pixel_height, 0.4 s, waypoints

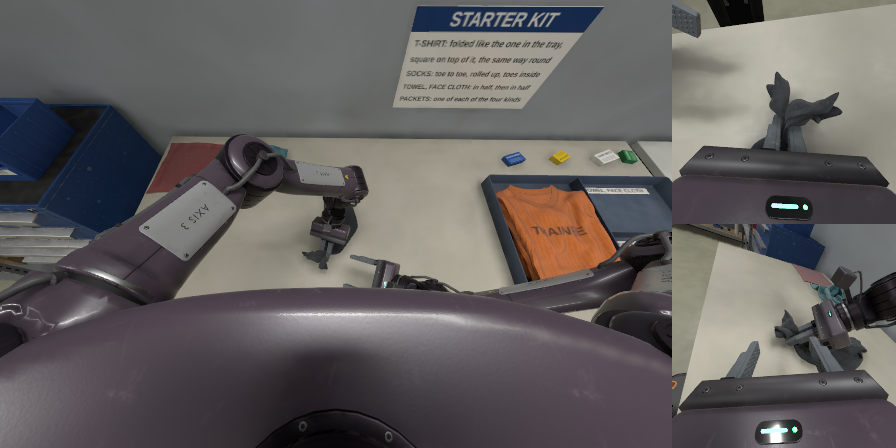R 42 613 161, -83 39 40, 24 -40 89, 71. L -38 696 236, -20 80 -57, -95 0 32, 8. Base. Head 0 63. Camera 714, 0 89 45, 100 0 0

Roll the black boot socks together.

R351271101 L324255018501500500510 B500500500 E500500
